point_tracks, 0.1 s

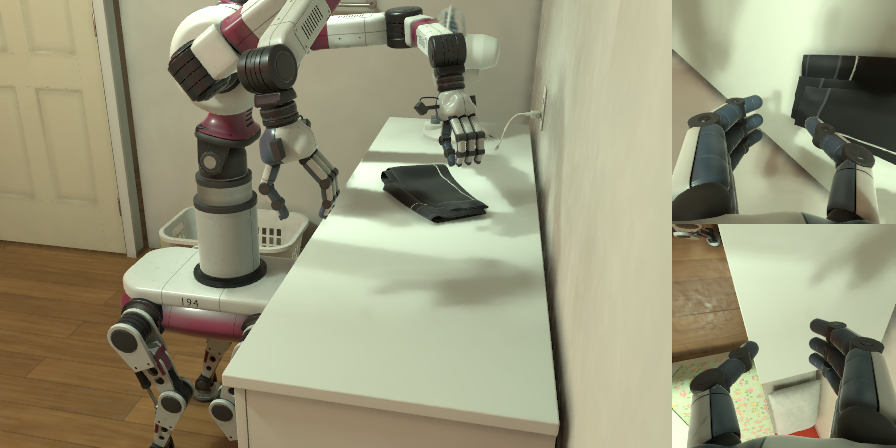R -53 -29 1135, 23 91 34, 94 -13 -30, 59, tips 0 -40 145, 23 38 147, 0 38 147, -23 38 147. L 272 -145 1482, 13 99 9, -34 -4 94, 49, tips 0 35 145, 23 -33 147, 0 -32 147, -23 -33 147. Camera 1400, 0 -92 -40
0: (285.1, 137.6, 1.094)
1: (281.6, 208.9, 1.147)
2: (325.6, 202.6, 1.123)
3: (0.000, -0.040, 0.145)
4: (0.023, 0.038, 0.147)
5: (0.000, 0.038, 0.147)
6: (-0.023, 0.038, 0.147)
10: (452.2, 102.0, 1.472)
11: (450.8, 157.7, 1.515)
12: (467.0, 156.0, 1.450)
13: (0.000, 0.035, 0.145)
14: (0.023, -0.033, 0.147)
15: (0.000, -0.032, 0.147)
16: (-0.023, -0.033, 0.147)

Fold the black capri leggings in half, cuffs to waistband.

0: (285.2, 137.5, 1.094)
1: (281.5, 208.9, 1.147)
2: (325.8, 202.5, 1.123)
10: (433.4, 89.1, 1.484)
11: (432.0, 144.6, 1.528)
12: (447.4, 142.5, 1.463)
15: (0.000, -0.033, 0.147)
16: (-0.023, -0.034, 0.147)
